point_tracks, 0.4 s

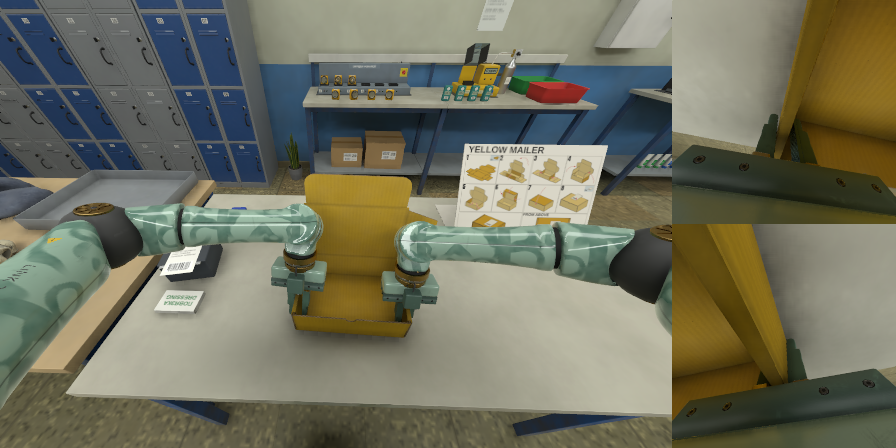R 156 225 526, -1 91 42, 100 4 -6, 9. L -86 195 519, -9 92 38, 99 11 -4, 18. Base. Head 5 43. Camera 1323, 0 -74 -68
0: (409.0, 277.3, 0.476)
1: (395.0, 318.3, 0.527)
2: (407.7, 319.1, 0.525)
10: (299.1, 263.0, 0.474)
11: (305.9, 308.2, 0.519)
12: (289.6, 306.2, 0.520)
base: (0.000, 0.000, 0.000)
head: (0.092, 0.742)

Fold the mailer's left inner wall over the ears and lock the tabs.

0: (408.0, 278.3, 0.481)
1: (394.9, 319.5, 0.530)
2: (406.9, 320.4, 0.528)
10: (301.4, 270.3, 0.489)
11: (302.9, 313.6, 0.534)
12: (290.8, 311.4, 0.534)
base: (0.000, 0.000, 0.001)
